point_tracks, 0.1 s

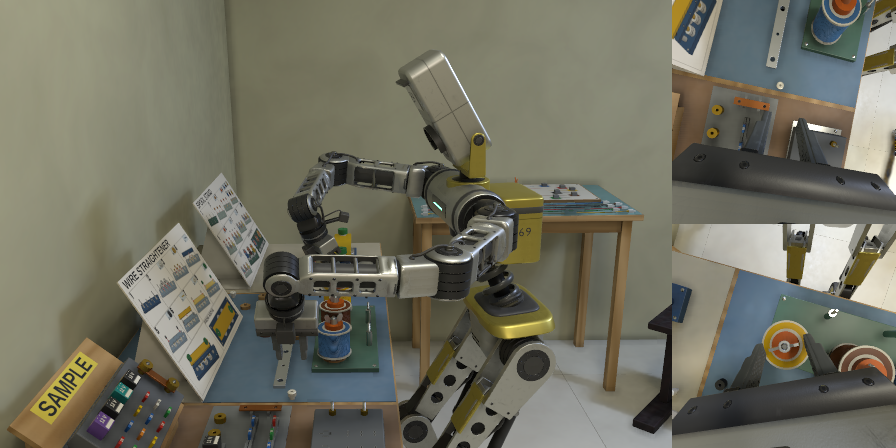R -1 129 1747, 39 81 44, 47 23 -85, 53. L -84 242 1276, 4 75 66, 100 -1 -4, 35. Base. Camera 733, -2 -96 -28
0: (315.8, 235.7, 1.694)
1: (328.0, 268.6, 1.778)
2: (341.5, 277.0, 1.716)
10: (285.1, 308.4, 1.197)
11: (305.2, 350.9, 1.275)
12: (276.2, 351.1, 1.277)
base: (0.000, 0.000, 0.000)

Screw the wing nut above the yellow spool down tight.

0: (315.6, 235.5, 1.693)
1: (327.3, 268.6, 1.778)
2: (340.7, 277.2, 1.715)
